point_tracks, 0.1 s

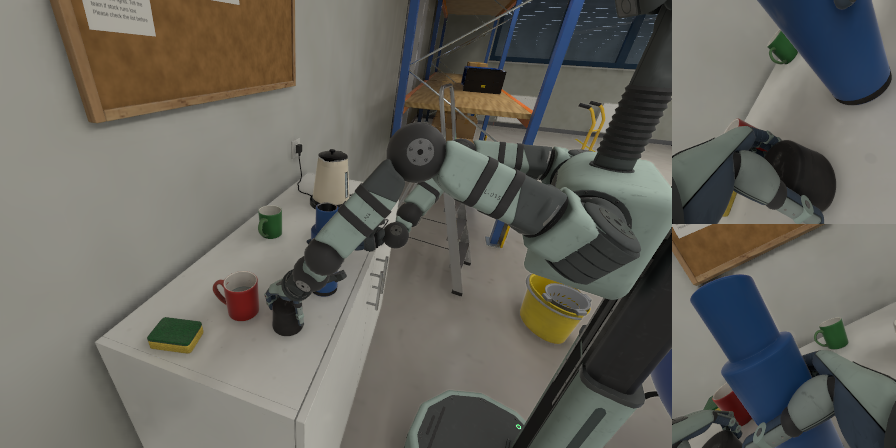R -37 70 818, -74 50 -45, -65 -40 65, 81, tips 13 -12 103, 18 90 104, 3 77 105, -10 79 102. L -114 204 745, -5 87 49, 70 38 -60, 74, tips 12 9 104, 18 -77 105, 4 -77 106, -10 -73 102. Camera 589, 5 -87 -49
0: (354.0, 226.6, 0.871)
1: (333.4, 258.9, 0.785)
2: (309.3, 241.5, 0.850)
3: (0.013, -0.012, 0.103)
4: (0.018, 0.090, 0.104)
5: (0.003, 0.077, 0.105)
6: (-0.010, 0.079, 0.102)
10: (285.6, 268.6, 0.685)
11: (299.5, 320.2, 0.716)
12: (275.5, 298.5, 0.773)
13: (0.012, 0.009, 0.104)
14: (0.018, -0.077, 0.105)
15: (0.004, -0.077, 0.106)
16: (-0.010, -0.073, 0.102)

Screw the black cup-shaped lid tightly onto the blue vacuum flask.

0: (353.9, 226.7, 0.871)
1: (326.9, 254.3, 0.802)
2: (315.1, 245.8, 0.834)
3: (0.014, 0.033, 0.104)
4: (0.017, 0.066, 0.108)
5: (0.003, 0.065, 0.104)
6: (-0.010, 0.075, 0.102)
10: (285.4, 268.9, 0.686)
11: (297.4, 318.6, 0.721)
12: (277.2, 300.5, 0.769)
13: (0.012, -0.001, 0.106)
14: (0.017, -0.069, 0.106)
15: (0.004, -0.071, 0.105)
16: (-0.010, -0.071, 0.102)
